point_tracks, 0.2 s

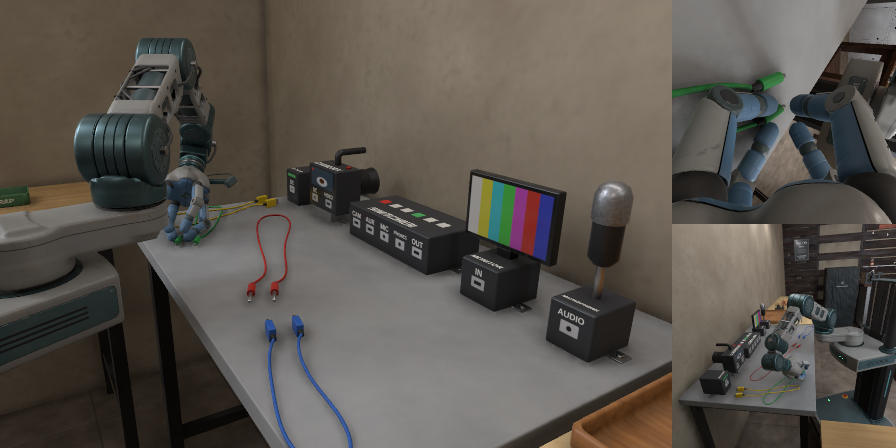R -334 13 1124, 1 82 -58, -70 -41 -59, 25, tips 0 -22 157, 22 0 157, 0 22 157, -22 0 157. Base. Camera 391, 0 -95 -31
0: (186.8, 185.3, 1.193)
1: (187.1, 233.4, 1.137)
2: (168.7, 224.9, 1.110)
3: (0.000, -0.022, 0.157)
4: (0.022, 0.000, 0.157)
5: (0.000, 0.022, 0.157)
6: (-0.022, 0.000, 0.157)
base: (0.000, 0.000, 0.000)

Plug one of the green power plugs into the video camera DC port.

0: (186.9, 186.1, 1.194)
1: (187.1, 234.1, 1.138)
2: (169.1, 225.8, 1.112)
4: (0.020, 0.000, 0.157)
5: (0.000, 0.020, 0.157)
6: (-0.020, 0.000, 0.157)
